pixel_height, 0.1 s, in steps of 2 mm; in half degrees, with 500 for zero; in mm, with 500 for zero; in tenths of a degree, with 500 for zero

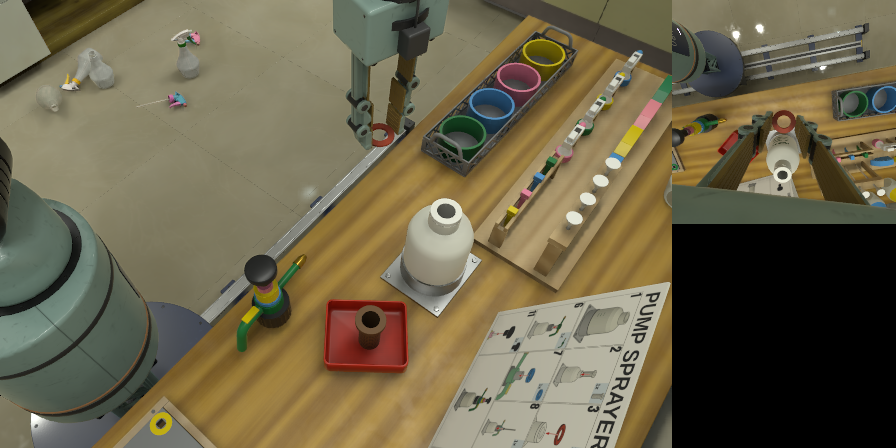R 55 598 582, -1 100 1, 85 0 53, 46. Base. Camera 1597, -2 83 56, 100 2 0

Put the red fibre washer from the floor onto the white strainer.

R404146497498502499495 B500500500
